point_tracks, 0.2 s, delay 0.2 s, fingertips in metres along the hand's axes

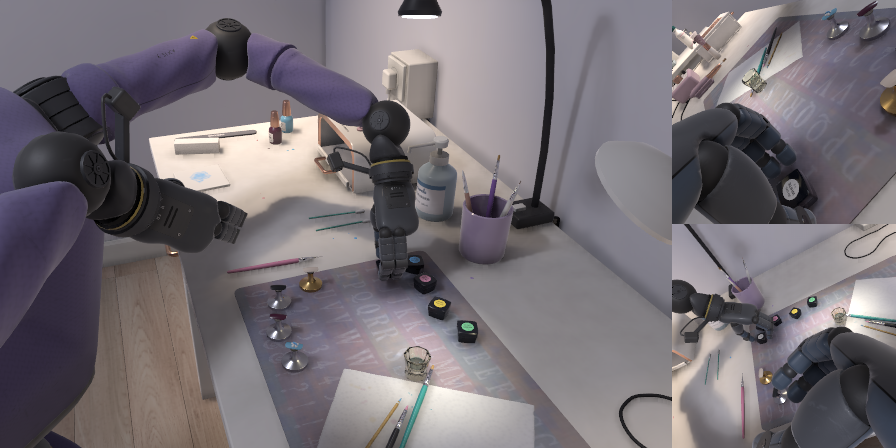R -154 -17 694, -18 -2 98, 90 40 17, 37, tips 17 14 105, 26 67 106, 7 67 106. L 74 55 947, 0 85 53, -18 -52 84, 38, tips 17 -14 105, 26 -67 107, 7 -67 107. Camera 576, 1 -85 -53
0: (189.5, 207.2, 0.576)
1: (169.4, 197.0, 0.689)
2: (218.7, 218.3, 0.699)
3 thumb: (0.017, 0.014, 0.105)
4 index: (0.026, 0.067, 0.106)
5 middle: (0.007, 0.067, 0.106)
10: (388.5, 189.3, 0.884)
11: (380.1, 249.0, 0.971)
12: (389.4, 271.1, 0.923)
13 thumb: (0.017, -0.014, 0.105)
14 index: (0.026, -0.067, 0.107)
15 middle: (0.007, -0.067, 0.107)

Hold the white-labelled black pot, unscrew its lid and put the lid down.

0: (189.4, 207.2, 0.576)
1: (169.2, 196.9, 0.689)
2: (218.8, 218.4, 0.699)
3 thumb: (0.017, 0.013, 0.105)
4 index: (0.026, 0.066, 0.106)
5 middle: (0.007, 0.066, 0.106)
10: (388.9, 189.4, 0.884)
11: (381.6, 251.8, 0.966)
12: (388.5, 268.2, 0.930)
13 thumb: (0.017, -0.020, 0.105)
14 index: (0.026, -0.057, 0.107)
15 middle: (0.007, -0.057, 0.107)
